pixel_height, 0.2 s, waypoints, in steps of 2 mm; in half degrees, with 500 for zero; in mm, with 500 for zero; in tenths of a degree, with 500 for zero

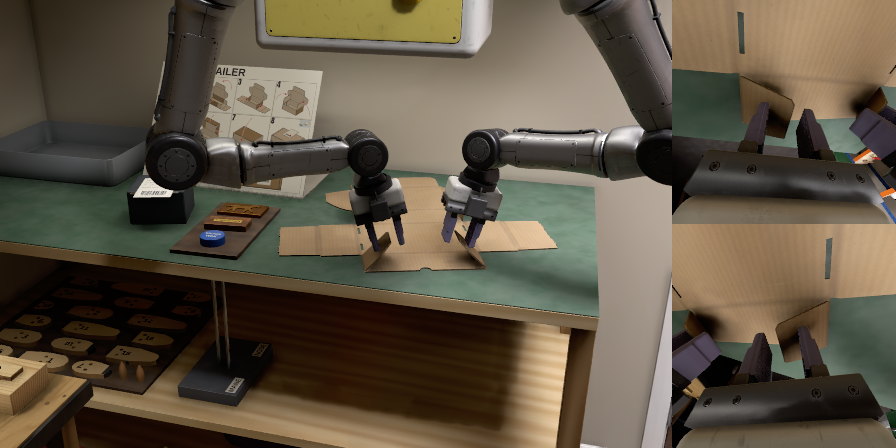R 224 576 1314, -26 97 -1, 97 26 4, 36. L 90 578 1307, 25 97 1, 97 -25 5, 36. Base. Camera 1468, 0 39 92, 100 1 0

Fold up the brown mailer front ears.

R450246435500500498504 L393248434500500501504 B500500499
